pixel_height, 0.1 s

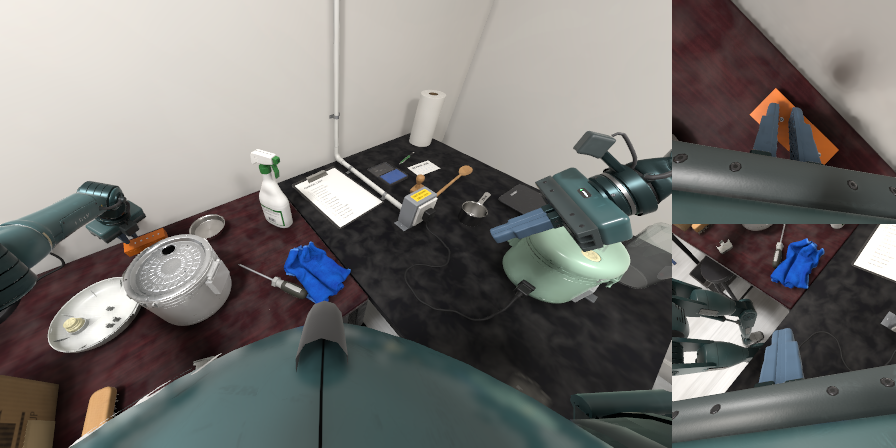R 274 284 239, -70 71 8, 13 1 99, 0. L -629 529 431, -40 90 15, 38 2 92, 13. Base. Head -2 47. Camera 580, 0 74 68, 100 0 0

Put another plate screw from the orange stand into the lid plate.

R500233296500500500503 L129237049 B500500500
